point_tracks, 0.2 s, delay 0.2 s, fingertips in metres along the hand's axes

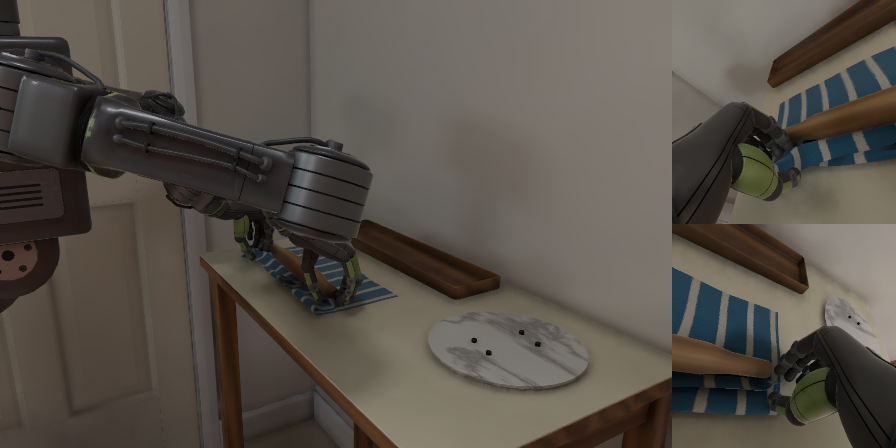R -10 116 932, 0 96 28, 99 -3 10, 20, tips 15 29 124, 21 64 126, 4 64 125, -13 65 122, -27 67 109. L -161 53 1157, 16 88 44, -63 43 -64, 20, tips 15 -29 124, 21 -65 125, 4 -65 125, -12 -65 122, -28 -66 109. Base. Camera 396, 0 -96 -28
0: (328.6, 223.4, 0.898)
1: (316.7, 293.4, 0.930)
2: (340.8, 292.3, 0.934)
3 thumb: (0.015, 0.029, 0.124)
4 index: (0.021, 0.064, 0.126)
5 middle: (0.004, 0.064, 0.125)
6 ring: (-0.013, 0.065, 0.122)
7 little: (-0.027, 0.067, 0.109)
10: (243.4, 196.2, 1.104)
11: (249.8, 253.5, 1.144)
12: (263.9, 244.5, 1.170)
13 thumb: (0.015, -0.029, 0.124)
14 index: (0.021, -0.065, 0.125)
15 middle: (0.004, -0.065, 0.125)
16 ring: (-0.012, -0.065, 0.122)
17 little: (-0.028, -0.066, 0.109)
base: (0.000, 0.000, 0.000)

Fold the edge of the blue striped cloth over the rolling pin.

0: (328.2, 228.3, 0.901)
1: (316.3, 297.9, 0.932)
2: (340.6, 296.8, 0.936)
6 ring: (-0.013, 0.065, 0.121)
10: (243.5, 199.7, 1.107)
11: (250.2, 256.7, 1.147)
12: (264.2, 247.5, 1.172)
